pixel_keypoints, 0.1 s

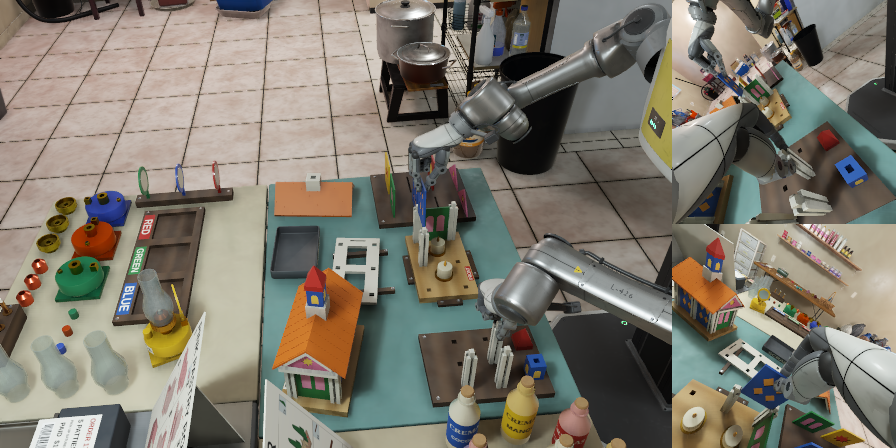R 194 -85 1338, -8 82 56, -100 -5 -8, 0, tips 18 44 134, 18 57 135, 7 48 68, -11 47 60. L 310 197 1137, 5 77 64, 7 64 -77, 5, tips 16 -36 135, 17 -67 136, 7 -47 80, -11 -43 72. Base. Camera 1008, -5 -77 -64

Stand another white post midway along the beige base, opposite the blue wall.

R594376498589447500581447500t503540477i510457471m500499500r500499500 L669587501663659503659648499t501487495i502514495m500500497r500500497 B500500500
